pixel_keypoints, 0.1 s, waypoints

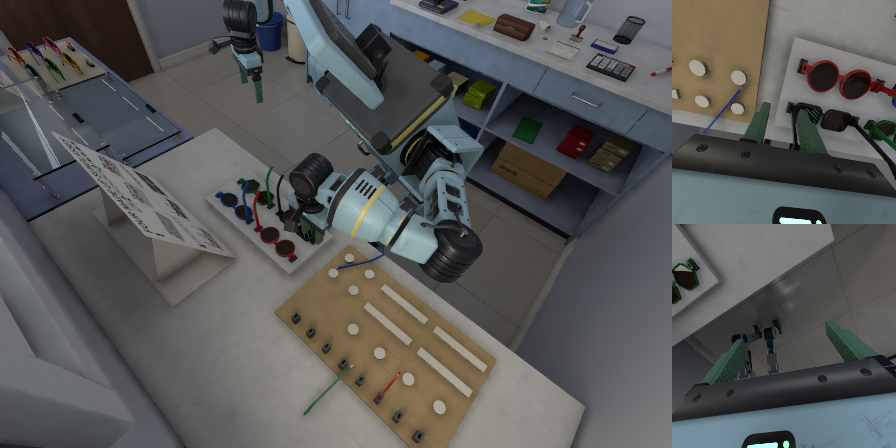R -264 -422 1037, -6 60 80, -52 -70 49, 110. L -60 25 843, -5 59 81, -74 -56 37, 38. Base. Camera 793, 6 -60 -80

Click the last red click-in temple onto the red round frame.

R409239500 L489505446480538453497559451 B500500500
